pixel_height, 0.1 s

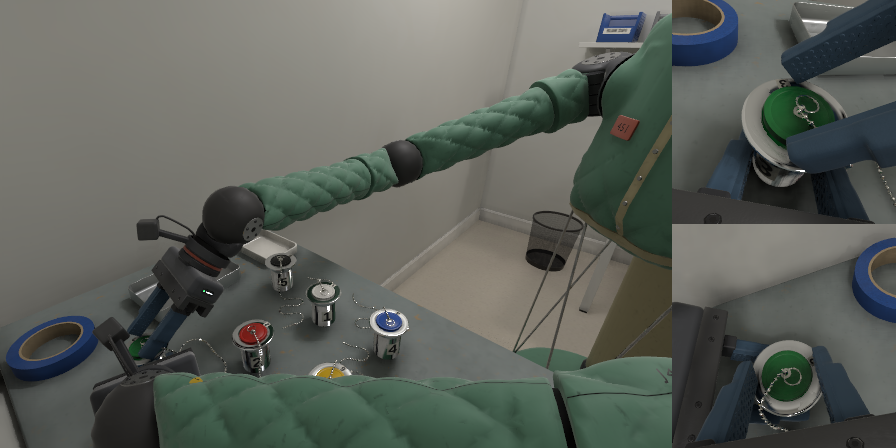R -265 366 365, -56 67 -49, -66 0 75, 45. L -268 423 363, -45 51 73, 85 0 52, 41. Camera 442, 0 46 89, 100 0 0

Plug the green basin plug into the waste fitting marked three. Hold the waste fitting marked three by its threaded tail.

R142335081500500500500 L151367018500500500490
